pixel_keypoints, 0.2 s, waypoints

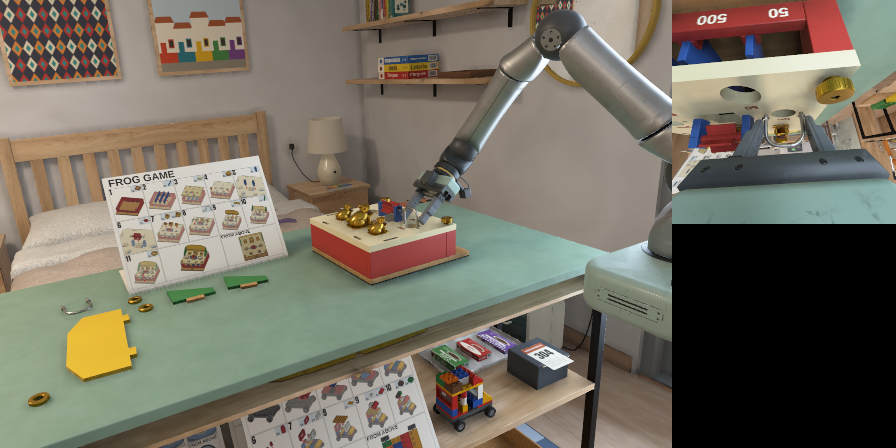R 198 -20 1305, -60 78 -16, 51 22 -83, 58. Base. Camera 502, -7 -95 -29

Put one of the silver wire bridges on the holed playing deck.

R604434501568485497585494505 B500500500
